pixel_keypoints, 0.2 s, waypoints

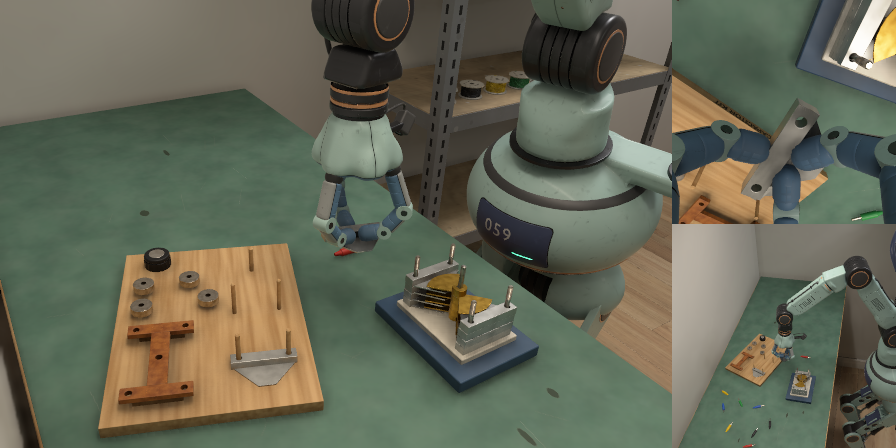R 20 16 708, -2 88 48, 37 45 -81, 13, tips 0 -18 133, 11 8 131, -10 8 131. Base. Camera 497, 3 -86 -52

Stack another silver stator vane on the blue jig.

R576371512564511504573522521t500505497i499497499m501496498 B500500500
